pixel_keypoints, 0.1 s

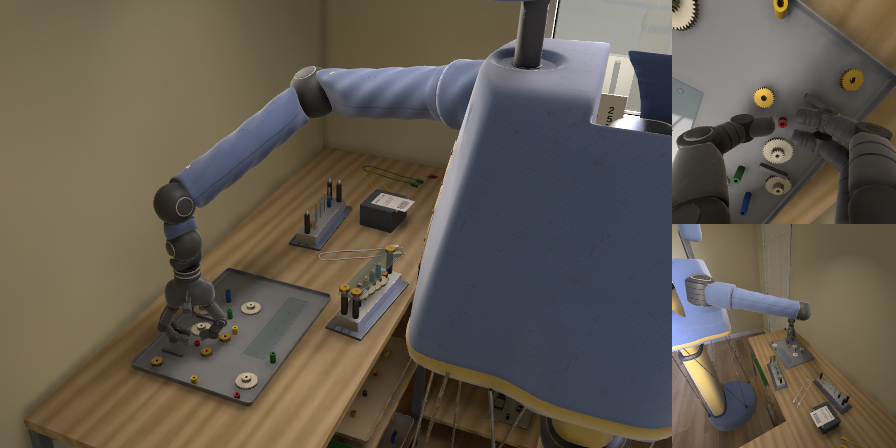R -334 271 1709, -1 87 50, -100 2 -5, 20, tips 0 -22 159, 15 21 160, -15 20 160. Base. Camera 1127, 1 -87 -50

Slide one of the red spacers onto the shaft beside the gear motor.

R355608501t500499500i500500500m500500500 B500500500
